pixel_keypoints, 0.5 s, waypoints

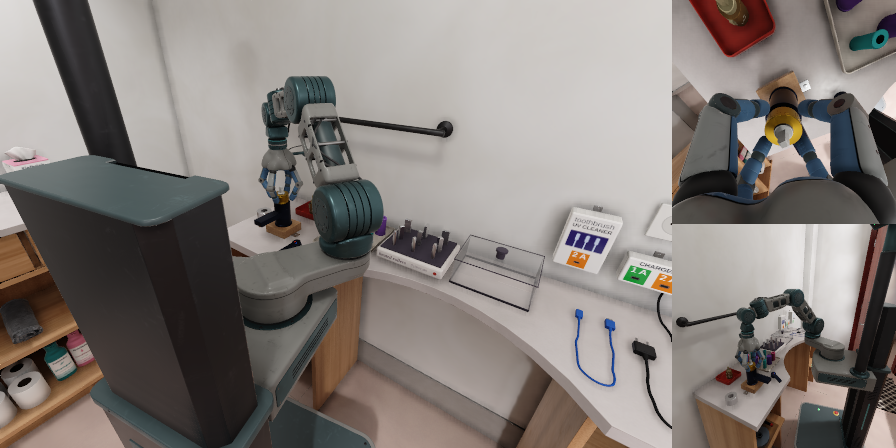R -186 -101 1054, -1 88 47, -29 44 -85, 58, tips 0 -38 157, 38 0 157, 0 38 157, -38 0 158. Base. Camera 1351, 1 -88 -47

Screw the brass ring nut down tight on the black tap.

R442403499450449493440460508t500507501i490500500m500492500r507500500 B500500500
